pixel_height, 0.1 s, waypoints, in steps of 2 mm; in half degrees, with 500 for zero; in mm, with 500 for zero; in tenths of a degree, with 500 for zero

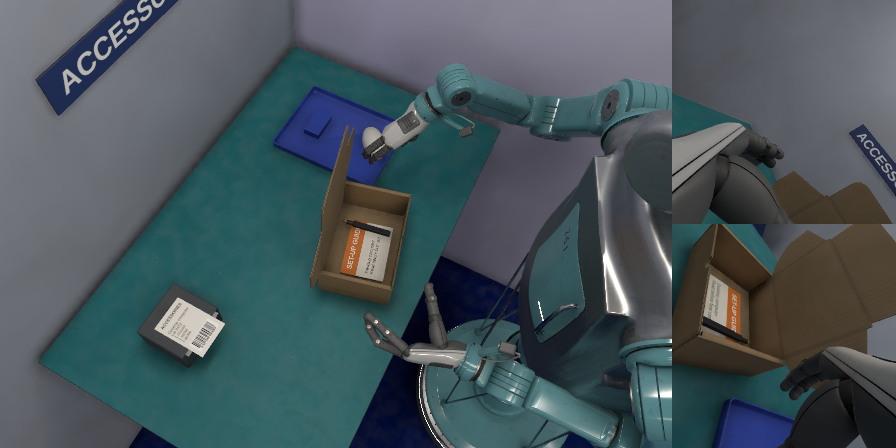R 149 983 748, -20 95 24, -84 -4 -55, 75, tips 15 2 125, 21 91 125, 4 91 125. L 140 878 336, -45 -15 88, 89 -12 44, 96, tips 15 12 123, 21 -106 124, 4 -106 125. Base. Camera 1902, 3 87 49, 100 -3 0

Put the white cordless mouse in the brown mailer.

R385143457503510501500t500500500i500501500m500500500 L399303512 B500500500
